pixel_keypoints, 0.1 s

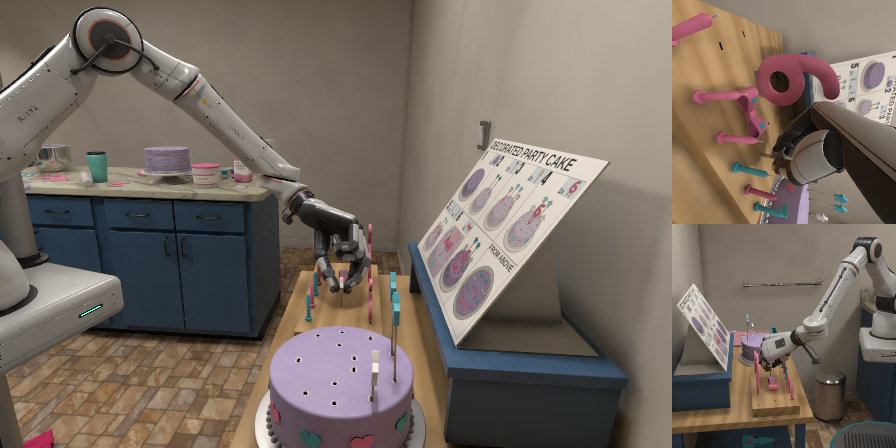R 12 128 835, 6 90 -44, 99 -1 10, 5, tips 21 52 177, 34 79 179, 9 79 178, -14 57 94, -30 56 84. Camera 1306, 2 -96 -28

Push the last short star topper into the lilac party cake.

R501512500500587500508586499t500500500i500498500m500497500r500500500l500500500
